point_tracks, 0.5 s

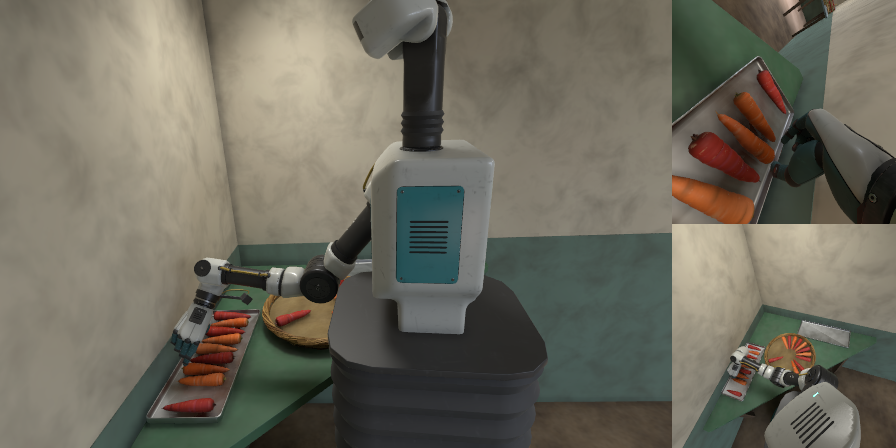R -393 355 993, -36 87 33, -3 34 -94, 19, tips 15 23 124, 15 71 125, 7 43 74, -10 40 66, -22 39 60. Base. Camera 717, -5 -94 -34
0: (199.9, 319.6, 0.954)
1: (192.0, 349.7, 1.011)
2: (186.2, 359.5, 0.975)
3: (0.015, 0.023, 0.124)
4: (0.015, 0.071, 0.125)
5: (0.007, 0.043, 0.074)
6: (-0.010, 0.040, 0.066)
7: (-0.022, 0.039, 0.060)
base: (0.000, 0.000, 0.000)

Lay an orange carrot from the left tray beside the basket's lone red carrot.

0: (202.2, 331.8, 0.968)
1: (194.1, 361.2, 1.024)
2: (188.9, 370.3, 0.991)
3: (0.015, 0.027, 0.124)
4: (0.015, 0.067, 0.125)
5: (0.007, 0.043, 0.075)
7: (-0.022, 0.039, 0.059)
